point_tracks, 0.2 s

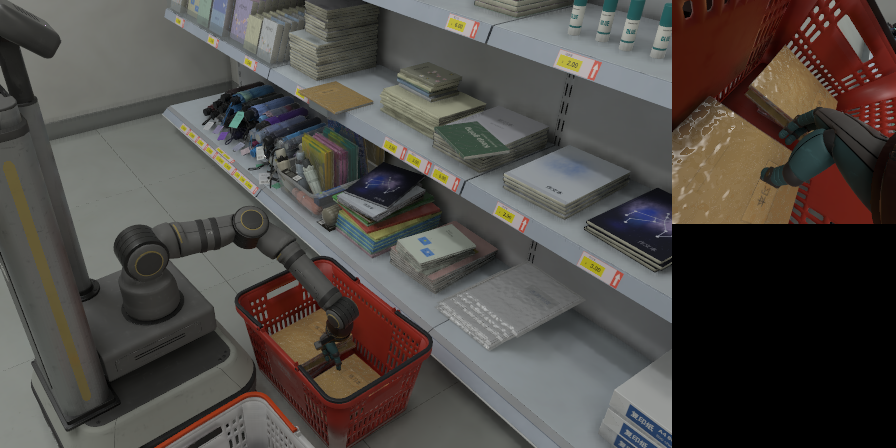R -7 369 1648, 18 92 34, -44 -23 87, 46, tips 12 10 104, 18 69 105, 4 69 105. Base. Camera 1378, 0 -83 -56
0: (324.0, 321.8, 1.607)
1: (337.8, 366.0, 1.619)
2: (327.2, 355.5, 1.676)
3: (0.012, 0.010, 0.104)
4: (0.018, 0.069, 0.105)
5: (0.004, 0.069, 0.105)
base: (0.000, 0.000, 0.000)

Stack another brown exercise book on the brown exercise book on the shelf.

0: (318.8, 317.8, 1.615)
1: (335.1, 360.7, 1.629)
2: (320.9, 352.5, 1.681)
3: (0.013, 0.010, 0.104)
4: (0.017, 0.069, 0.105)
5: (0.004, 0.068, 0.105)
